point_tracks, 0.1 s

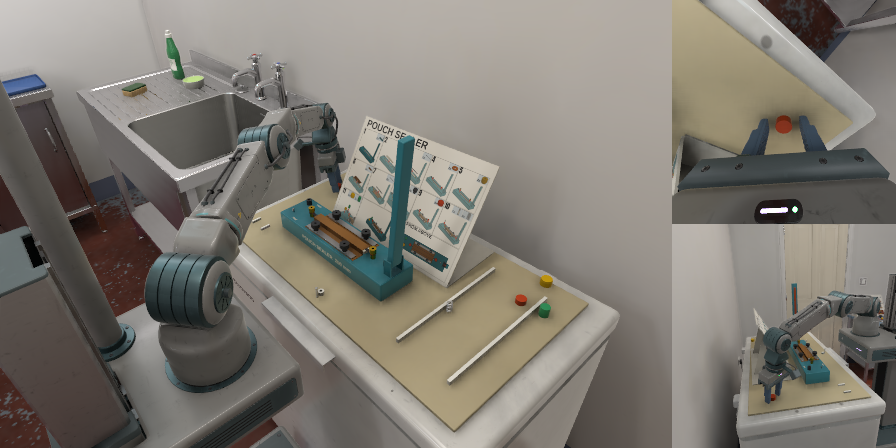R 3 -124 1443, 22 81 55, 16 -58 80, 43. Base. Camera 764, -6 -81 -58
0: (326.8, 148.2, 1.377)
1: (334.2, 188.4, 1.417)
2: (337.5, 177.8, 1.468)
base: (0.000, 0.000, 0.000)

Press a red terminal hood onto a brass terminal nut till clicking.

0: (326.5, 148.5, 1.377)
1: (335.0, 185.8, 1.430)
2: (336.7, 180.5, 1.455)
